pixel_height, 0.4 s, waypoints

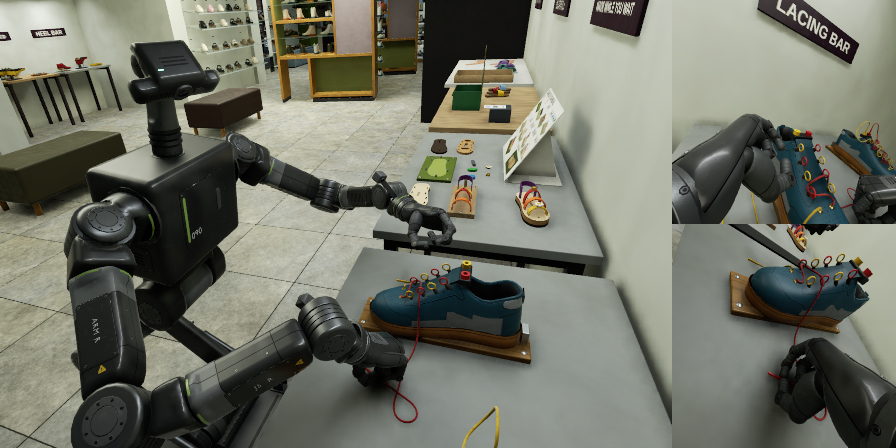R 38 606 511, 0 100 -1, 83 1 55, 0, tips 18 39 106, 22 52 108, 7 43 67, -10 40 60, -21 39 54. L 178 459 719, -9 44 -90, -89 37 27, 5, tips 18 -33 106, 18 -61 108, 6 -43 74, -10 -41 67, -21 -39 60. Base. Camera 607, -3 47 88, 100 6 0

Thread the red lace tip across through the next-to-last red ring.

R386356049507526484501t501506497i499494496m500500497r500501497l500501498 L438266122491499506501i500500500m500499501r500500501l500500500
